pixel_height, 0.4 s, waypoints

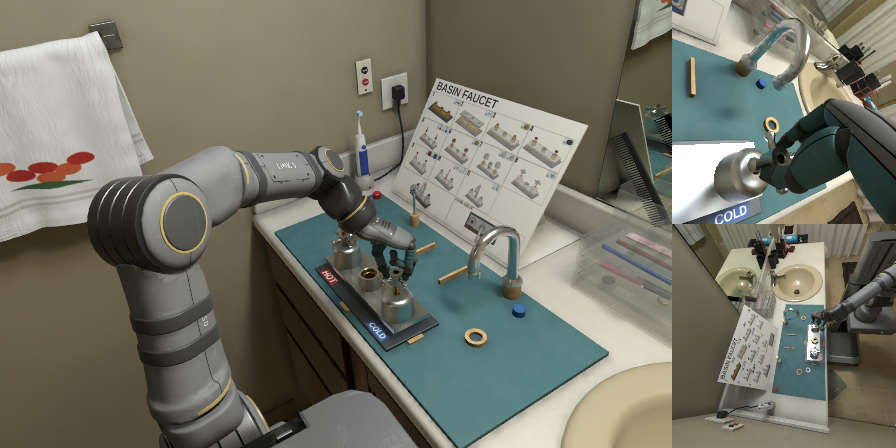R 44 509 621, 1 100 -2, 95 -2 -30, 10, tips 13 23 105, 14 52 105, 6 38 53. Base. Camera 630, -6 54 84, 99 11 0

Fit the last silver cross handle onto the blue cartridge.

R397279108500500500490t502514496i501488496m500500500 B500500500
